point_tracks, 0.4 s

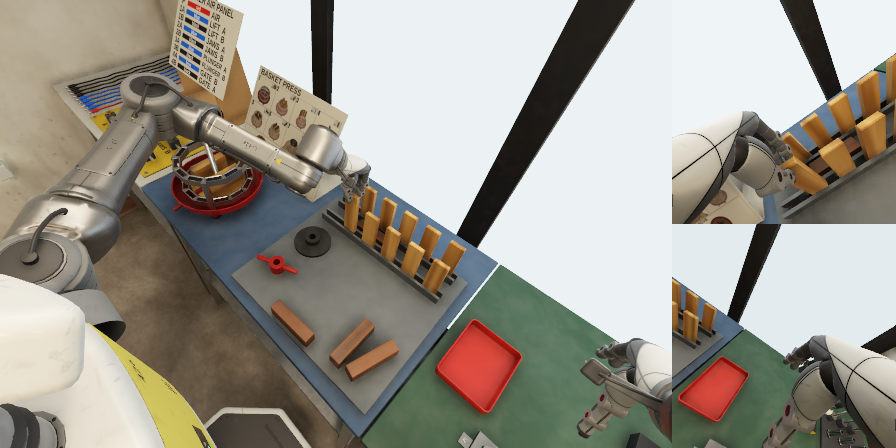R 362 227 447, -3 64 77, 71 -52 47, 104, tips 9 -10 133, 25 112 135, 7 113 135, -11 113 131. L 46 -76 856, -3 63 77, -69 54 -48, 7, tips 16 -38 134, 26 -60 136, 7 -61 135, -11 -43 65. Base. Camera 782, 3 -64 -77
0: (667.4, 359.7, 0.355)
1: (580.0, 423.1, 0.418)
2: (610.0, 355.1, 0.476)
3: (0.009, -0.010, 0.133)
4: (0.025, 0.112, 0.135)
5: (0.007, 0.113, 0.135)
6: (-0.011, 0.113, 0.131)
10: (356.2, 158.8, 0.763)
11: (348.9, 197.1, 0.849)
12: (355.7, 192.0, 0.862)
13: (0.016, -0.038, 0.134)
14: (0.026, -0.060, 0.136)
15: (0.007, -0.061, 0.135)
16: (-0.011, -0.043, 0.065)
base: (0.000, 0.000, 0.000)

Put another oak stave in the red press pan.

0: (668.0, 360.5, 0.355)
1: (580.3, 423.8, 0.418)
2: (610.4, 355.7, 0.476)
10: (333.6, 128.6, 0.738)
11: (329.8, 170.8, 0.825)
12: (334.4, 166.8, 0.836)
13: (0.018, -0.055, 0.128)
14: (0.024, -0.050, 0.132)
15: (0.006, -0.054, 0.132)
16: (-0.011, -0.045, 0.061)
